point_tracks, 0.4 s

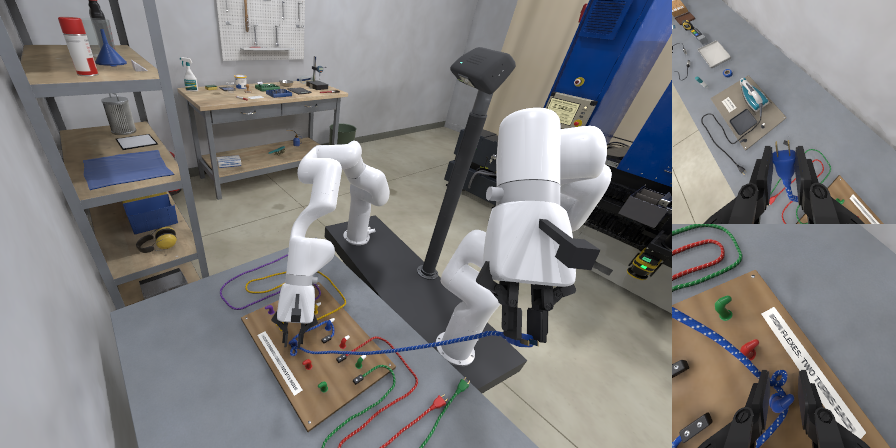R -121 319 908, -9 99 -7, -99 -10 -11, 30. L 246 125 421, -10 99 -14, -99 -10 1, 23. Camera 858, 8 -82 -56
0: (296.5, 293.4, 0.916)
1: (300.9, 336.9, 0.911)
2: (283.2, 335.8, 0.905)
10: (525.3, 227.6, 0.437)
11: (506.9, 316.7, 0.421)
12: (540.2, 320.1, 0.420)

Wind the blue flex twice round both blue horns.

0: (297.2, 293.5, 0.916)
1: (301.8, 336.9, 0.911)
2: (284.1, 335.9, 0.905)
10: (525.2, 227.6, 0.437)
11: (515.9, 317.6, 0.421)
12: (531.3, 319.2, 0.421)
